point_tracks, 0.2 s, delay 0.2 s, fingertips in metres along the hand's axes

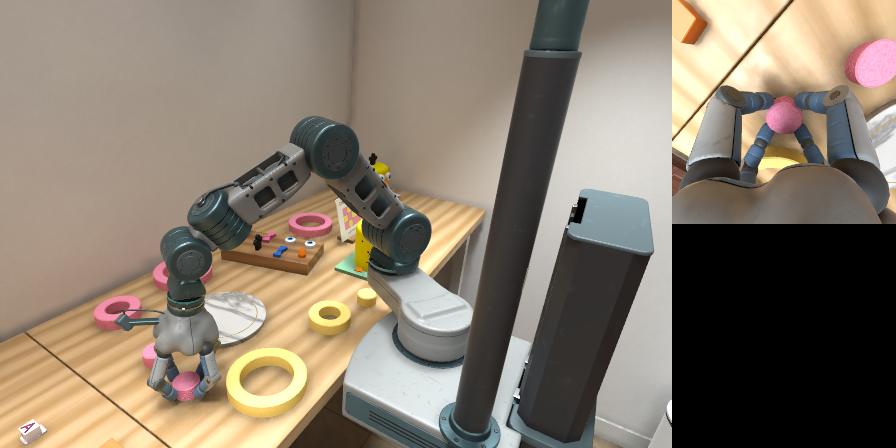R -273 287 760, -13 92 36, 49 -26 83, 46, tips 0 -32 158, 32 0 157, 0 33 157, -32 0 157. Base. Camera 609, 3 -91 -41
0: (185.2, 325.7, 0.717)
1: (170.7, 391.1, 0.733)
2: (199.2, 370.4, 0.788)
3 thumb: (0.000, -0.032, 0.158)
4 index: (0.032, 0.000, 0.157)
5 middle: (0.000, 0.033, 0.157)
6 ring: (-0.032, 0.000, 0.157)
base: (0.000, 0.000, 0.000)

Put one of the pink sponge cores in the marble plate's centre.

0: (190.6, 298.5, 0.733)
1: (176.5, 362.5, 0.751)
2: (203.5, 345.0, 0.803)
3 thumb: (0.000, -0.031, 0.157)
4 index: (0.031, 0.000, 0.157)
5 middle: (0.000, 0.031, 0.157)
